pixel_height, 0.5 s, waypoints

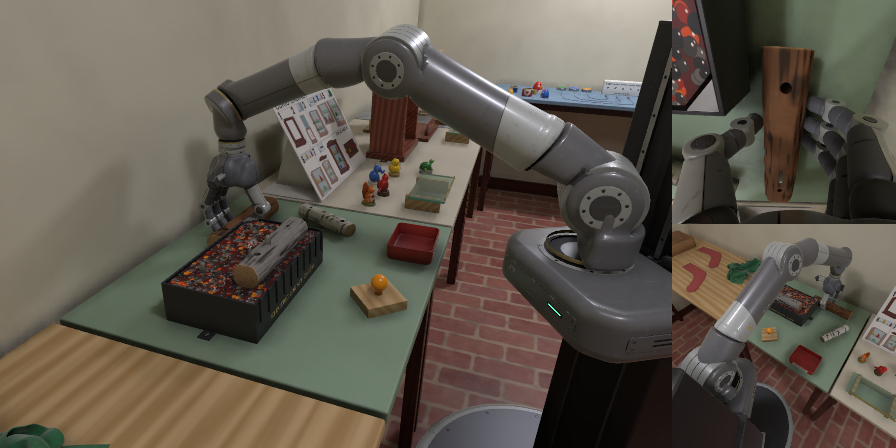R -221 493 1040, 0 100 1, -94 0 34, 55, tips 0 -41 176, 30 37 178, 0 37 178, -30 37 178. Base. Camera 528, 1 43 90, 100 -2 0

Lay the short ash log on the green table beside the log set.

R236187134500500500512t500494500i500506500m500506500r500506500
